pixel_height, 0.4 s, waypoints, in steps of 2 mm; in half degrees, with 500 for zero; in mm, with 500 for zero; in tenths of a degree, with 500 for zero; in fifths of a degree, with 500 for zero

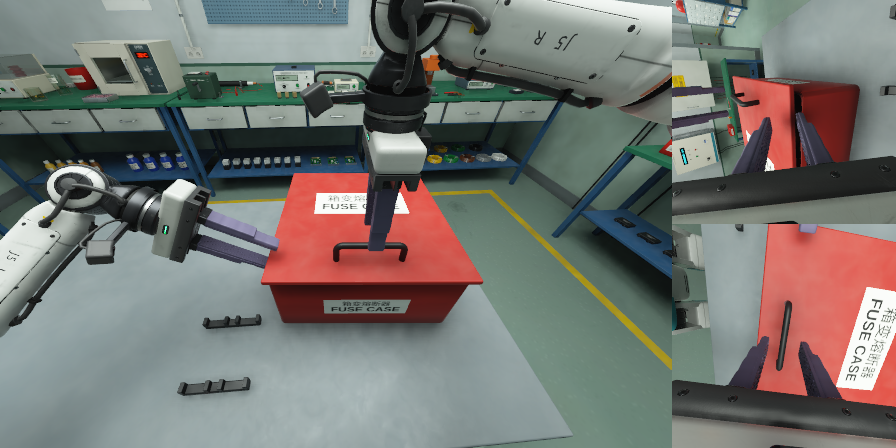R 62 251 263, 0 100 1, 0 -1 100, 47. L -127 311 269, 85 52 2, -52 85 -13, 39. Base. Head -5 42. Camera 1308, 0 67 74, 100 0 0

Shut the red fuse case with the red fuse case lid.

R372239518499500500491 L266251499500500500499 B500500500
